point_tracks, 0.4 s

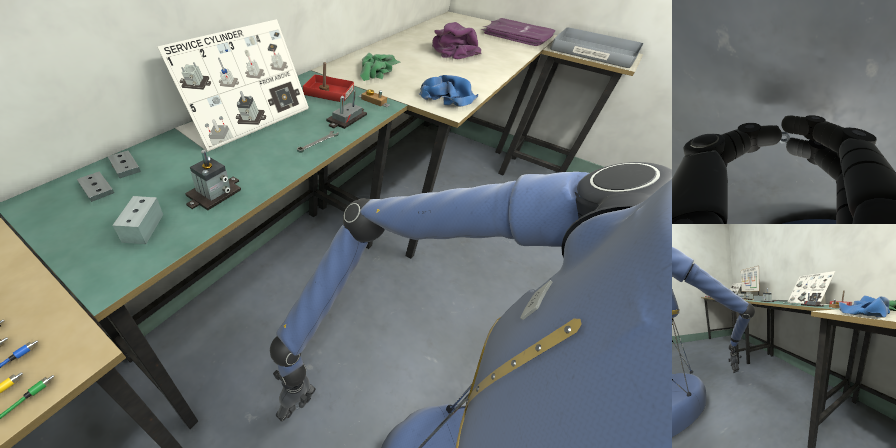R -139 624 1249, -5 72 70, 65 -51 56, 2, tips 0 -14 159, 15 6 159, -15 14 161. Base. Camera 1420, 4 -72 -69
0: (293.5, 390.9, 1.166)
1: (292.3, 407.2, 1.243)
2: (296.9, 402.2, 1.256)
3: (0.000, -0.014, 0.159)
4: (0.015, 0.006, 0.159)
5: (-0.015, 0.014, 0.161)
base: (0.000, 0.000, 0.000)

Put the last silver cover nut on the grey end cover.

0: (292.0, 378.1, 1.098)
1: (291.3, 396.1, 1.176)
2: (295.7, 391.4, 1.187)
3: (0.000, -0.011, 0.157)
5: (-0.015, 0.008, 0.158)
